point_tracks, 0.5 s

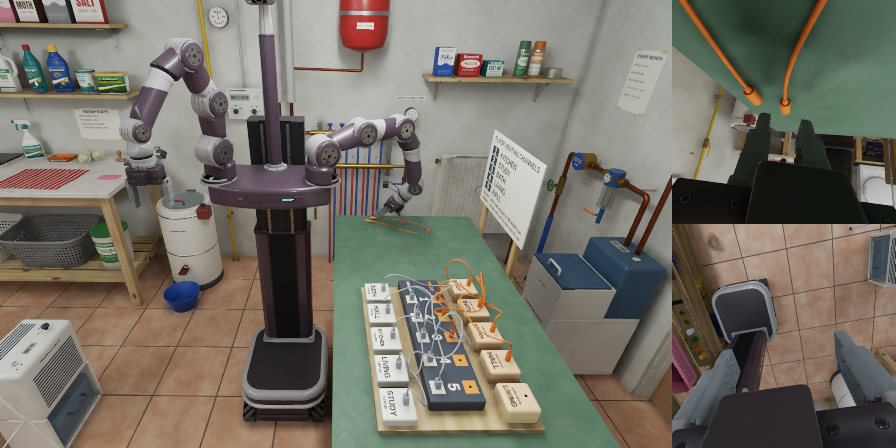R -560 -62 1145, -1 88 48, -100 -1 -1, 94. L 192 -46 1684, -62 50 60, -42 44 -80, 27. Base. Camera 823, 1 -88 -48
0: (143.5, 165.7, 1.087)
1: (171.2, 203.1, 1.145)
2: (134.0, 202.6, 1.145)
10: (396.8, 198.4, 1.612)
11: (375.9, 214.9, 1.665)
12: (379.2, 210.6, 1.703)
base: (0.000, 0.000, 0.000)

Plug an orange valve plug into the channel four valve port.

0: (143.5, 165.7, 1.087)
1: (171.3, 203.1, 1.145)
2: (134.0, 202.7, 1.145)
10: (391.7, 199.9, 1.625)
11: (371.1, 216.2, 1.679)
12: (374.6, 211.9, 1.716)
